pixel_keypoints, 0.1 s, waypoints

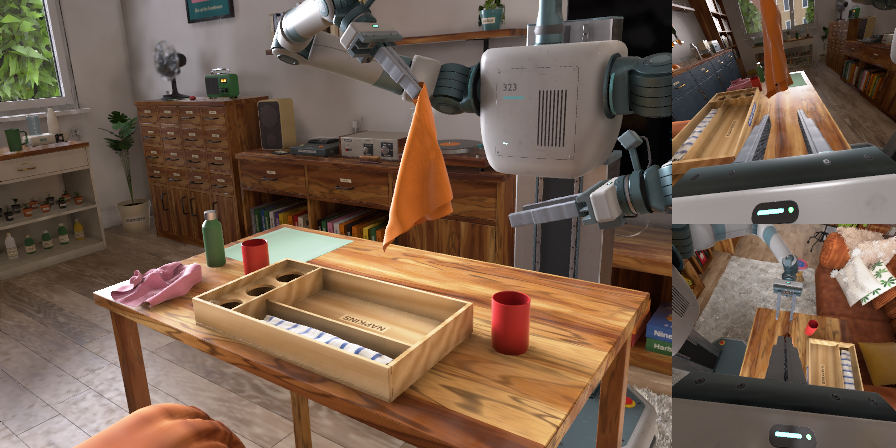R 154 -257 1079, 59 77 -25, -64 26 -72, 2. L 336 -15 1001, -71 17 68, 64 -25 73, 50. Base. Camera 460, -6 -96 -28

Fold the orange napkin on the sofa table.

R542234499581299498576300502 L752465502692479502677493502 B500499500
